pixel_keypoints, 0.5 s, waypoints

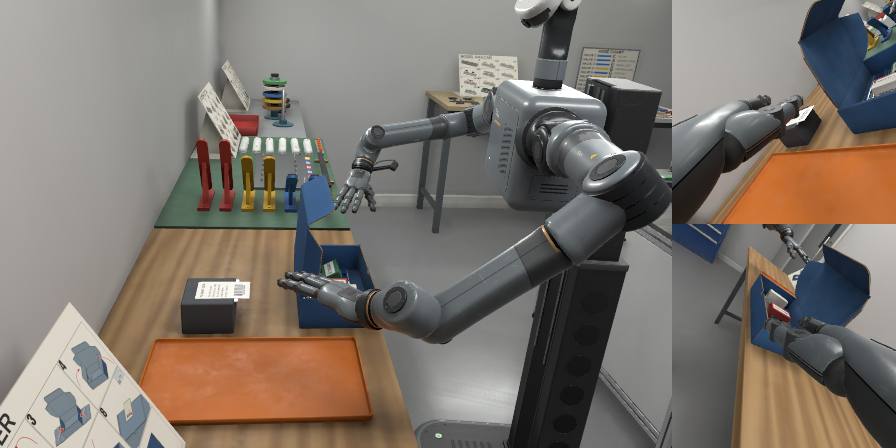R 60 -26 1682, -13 98 16, -29 11 -95, 47, tips 71 87 86, 34 146 92, 6 156 97, -22 148 93. L -19 183 1048, -39 68 62, 63 69 -36, 47, tips 71 -87 86, 33 -144 95, 6 -157 97, -22 -148 93. Base. Camera 693, 5 -93 -37

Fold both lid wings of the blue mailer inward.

R525425498522484496517487501i500500500m500500500r500500501 L516589498501670498478629498t500499500i500498497m500499500r500500500 B485499587
